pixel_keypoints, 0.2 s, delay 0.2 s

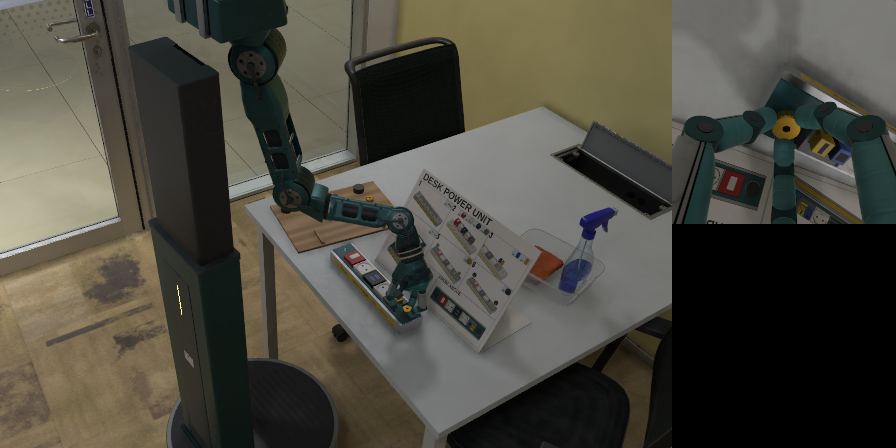R 183 212 1771, -3 80 60, -53 -53 66, 19, tips 0 -16 152, 17 10 152, -16 9 152. Base. Camera 1323, 2 -78 -62

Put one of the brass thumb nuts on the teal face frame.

R575574503573631506567622500t501511495i483491491m517496492 B500500500
